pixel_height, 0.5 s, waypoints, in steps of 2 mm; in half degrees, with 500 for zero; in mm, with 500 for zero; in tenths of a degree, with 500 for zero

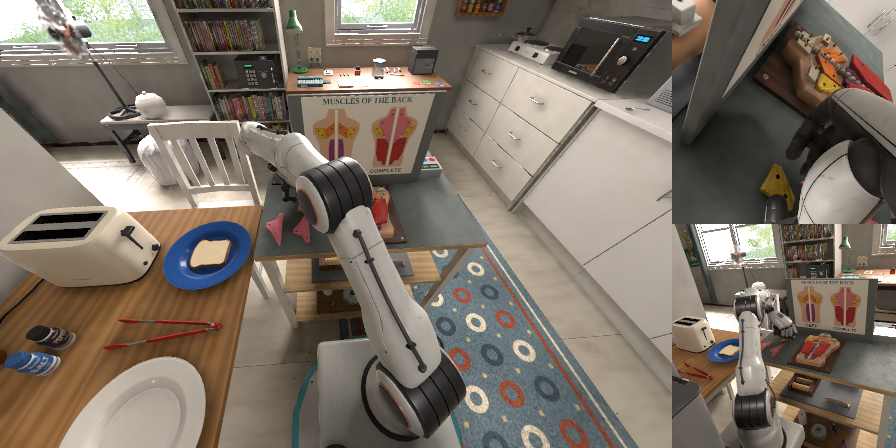R -125 592 631, -10 99 -1, 99 10 5, 28, tips 24 32 155, 23 101 157, 9 62 105, -14 57 94, -31 56 85. Base. Camera 1392, 0 75 66, 100 0 0

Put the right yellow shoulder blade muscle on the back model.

R303205391500500501500t500500500i500500500m500500500l500500500 B500500500
